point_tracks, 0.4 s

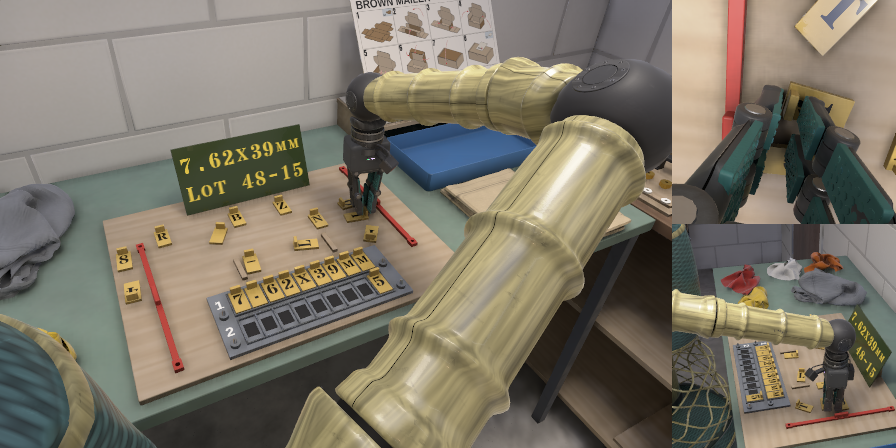R 57 -48 1033, -2 79 61, -95 17 -25, 15. Base. Camera 632, 2 -79 -61
0: (365.3, 149.7, 0.960)
1: (369.9, 198.8, 1.037)
2: (354.3, 201.4, 1.029)
base: (0.000, 0.000, 0.000)

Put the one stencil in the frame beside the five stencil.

0: (365.0, 150.6, 0.961)
1: (369.6, 199.6, 1.039)
2: (354.0, 202.2, 1.030)
